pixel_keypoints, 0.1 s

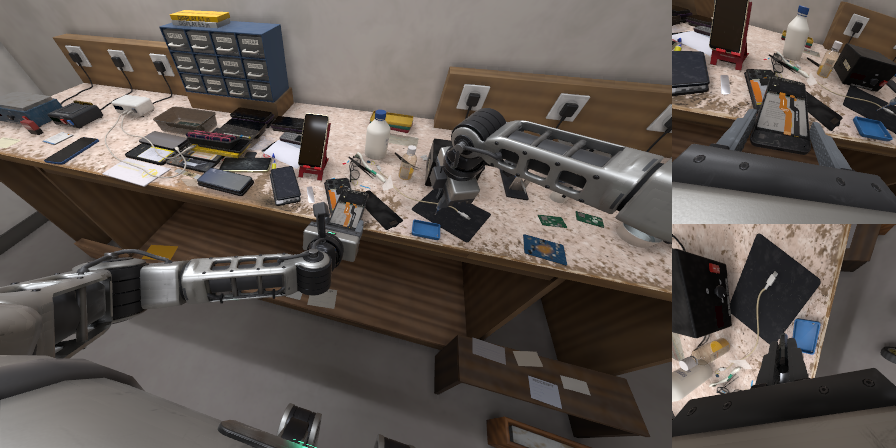R 251 -58 592, 12 41 90, 6 91 -42, 12. L 18 -4 611, 27 -41 87, 96 22 -19, 74. Camera 508, 0 -66 -75

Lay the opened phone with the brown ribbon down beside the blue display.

R628426496607456501610468513 L471518528502489529470480521
